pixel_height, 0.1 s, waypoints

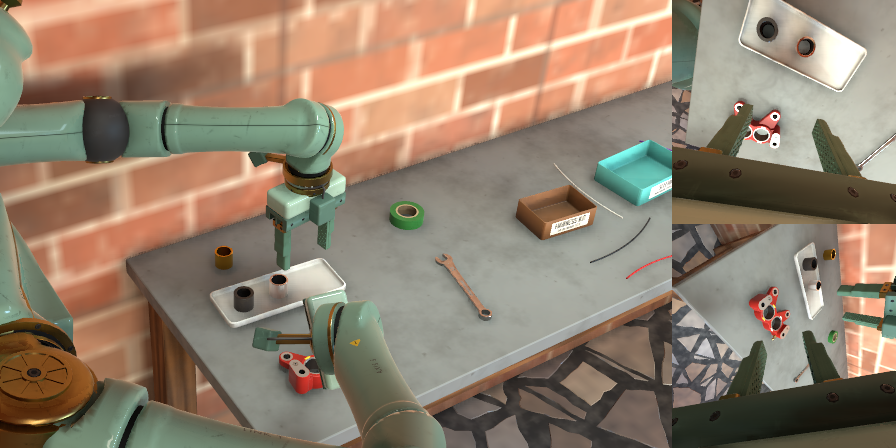R 34 897 963, -11 69 71, -27 -71 65, 42. L 5 922 1182, 0 100 2, 74 -1 67, 68. Camera 1071, 3 59 80, 100 -6 0

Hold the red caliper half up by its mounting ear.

R320350158528509507500 L309271128500548500500
